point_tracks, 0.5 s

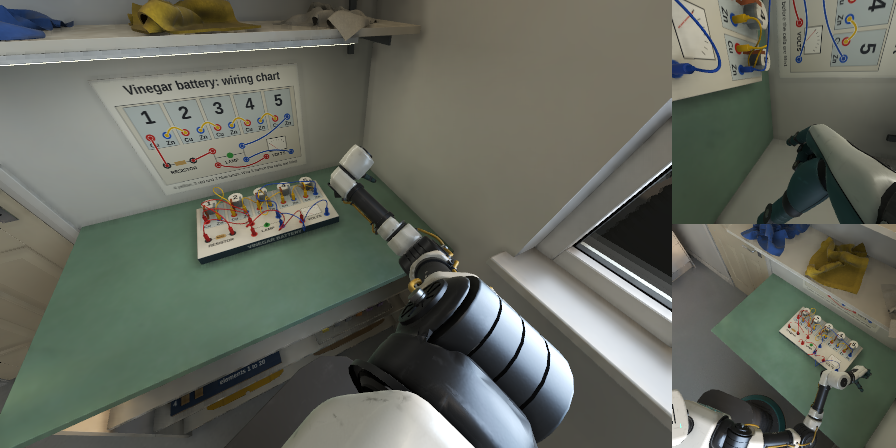R 93 -187 821, 57 13 81, -63 -56 53, 71, tips 16 -12 123, 15 104 124, 7 43 75, -10 40 66, -22 39 60. Base. Head -45 45. Camera 1483, 1 -70 -72
0: (342.8, 160.0, 0.723)
1: (369.3, 177.4, 0.796)
2: (352.1, 166.6, 0.845)
3: (0.016, -0.012, 0.123)
4: (0.015, 0.104, 0.124)
5: (0.007, 0.043, 0.075)
6: (-0.010, 0.040, 0.066)
7: (-0.022, 0.039, 0.060)
base: (0.000, 0.000, 0.000)
head: (-0.783, 0.785)

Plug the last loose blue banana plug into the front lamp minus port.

0: (345.5, 158.6, 0.724)
1: (371.8, 176.0, 0.798)
2: (354.4, 165.3, 0.846)
4: (0.015, 0.105, 0.124)
7: (-0.021, 0.039, 0.060)
